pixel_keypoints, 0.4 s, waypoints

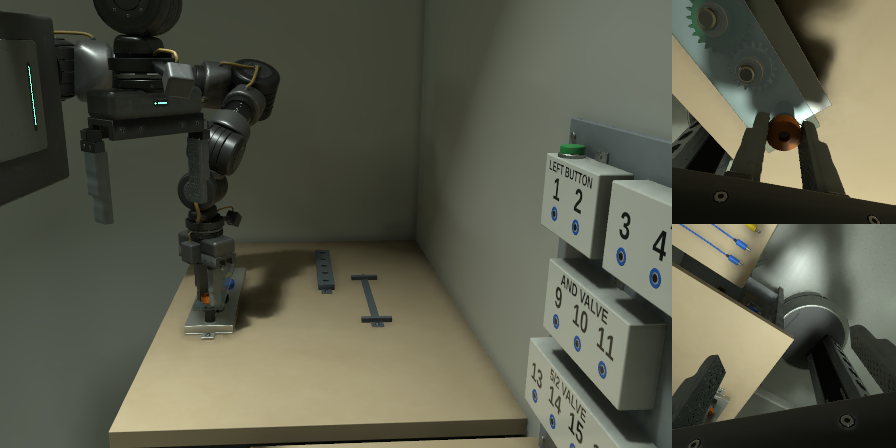R -198 -25 689, -1 96 27, -64 20 -74, 110. L -238 136 1187, 0 96 27, 75 18 -64, 26. Base. Camera 517, 0 -96 -27

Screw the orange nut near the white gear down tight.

R310297501 L370515500371610504374604496 B500500501
